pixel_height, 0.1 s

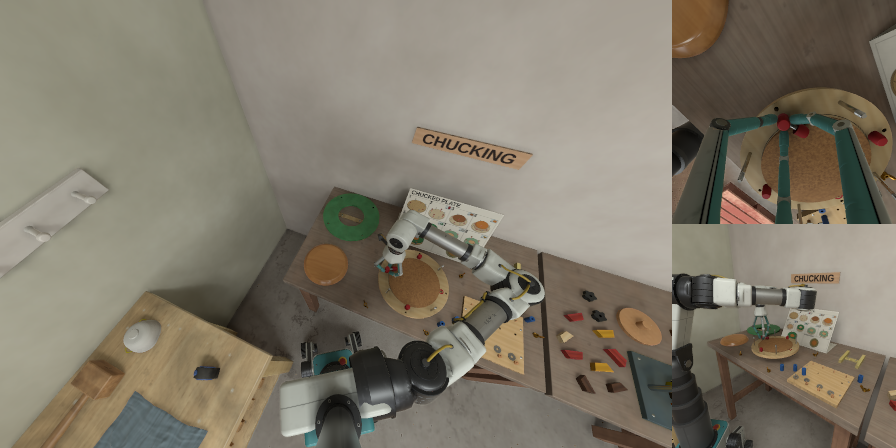R 223 936 347, 4 100 -3, 100 -4 8, 20, tips 0 -18 200, 14 8 200, -13 8 199. Base. Head -10 58. Camera 1006, 0 85 53, 100 0 0

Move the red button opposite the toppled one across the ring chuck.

R387269065500500500487t500508498i491494497m508495497 B500500500 E500500
